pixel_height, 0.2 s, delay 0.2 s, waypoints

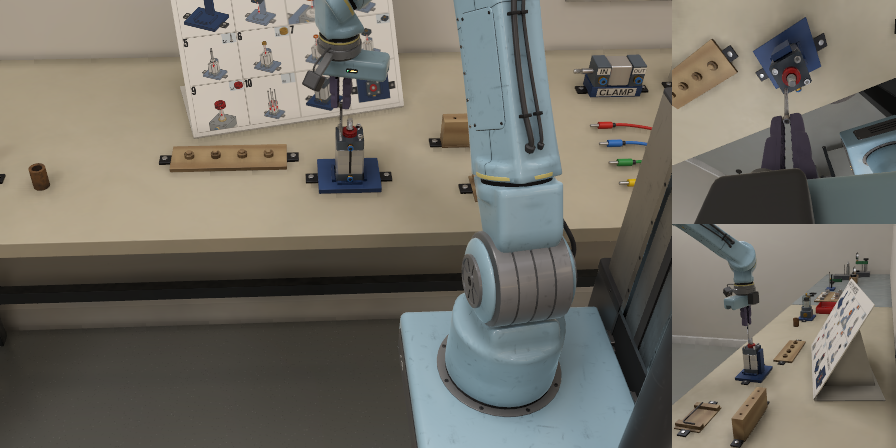R 10 725 1143, 0 100 0, 98 0 -21, 7. Camera 901, 1 66 75, 100 -1 0

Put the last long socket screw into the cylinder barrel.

R338104165500500500493
